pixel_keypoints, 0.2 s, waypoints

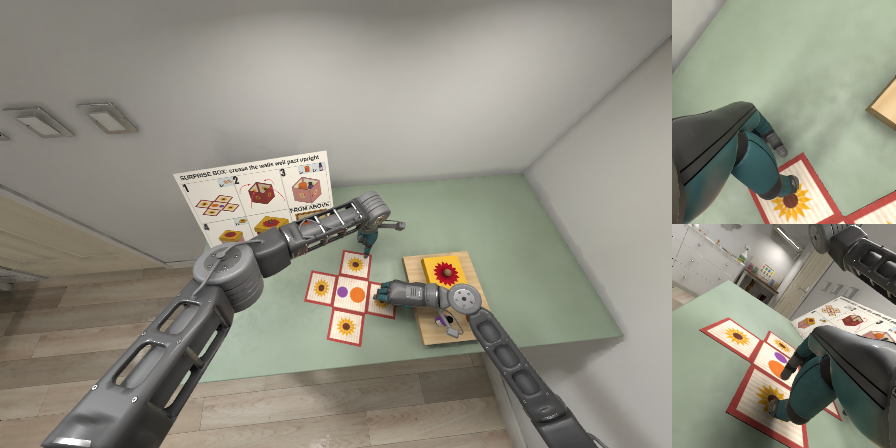R 143 230 681, -40 36 85, -90 -34 -28, 17, tips 15 25 124, 15 70 125, 6 43 74, -10 40 66. L 102 90 752, -10 88 46, -15 44 -88, 15, tips 15 -25 124, 15 -68 125, 6 -43 75, -10 -41 66. Base. Head 0 62. Camera 734, 0 -47 -88

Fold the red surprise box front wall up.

R571607514552614513539609510t500498500i499500500m500500500r500500499 L536491500529544494529533506t500500500i500500500m500500500r500500500 B500500500 E501500
